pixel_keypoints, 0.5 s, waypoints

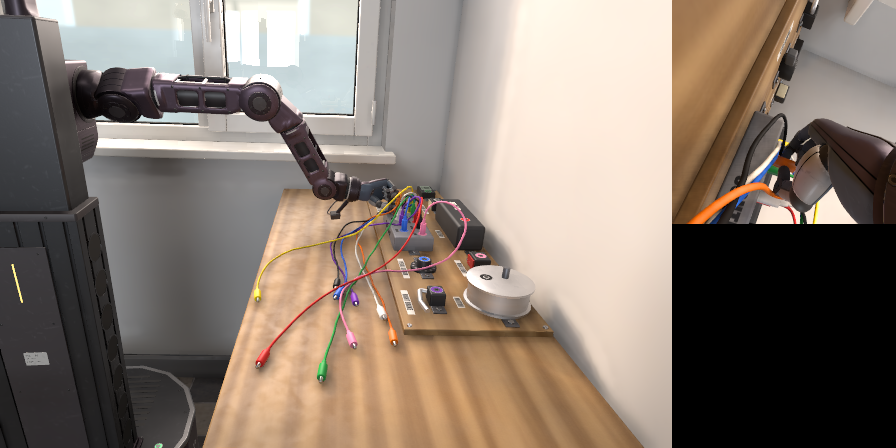R 164 -39 1116, 76 53 -37, 62 -42 67, 0, tips 12 31 89, 16 48 92, 6 38 53, -8 36 47, -18 35 42. Base. Camera 420, 3 -93 -36

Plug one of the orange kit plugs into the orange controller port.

R525450503560487504564482504t507525480i506474477m500500500r500499500l500500500 B500500500
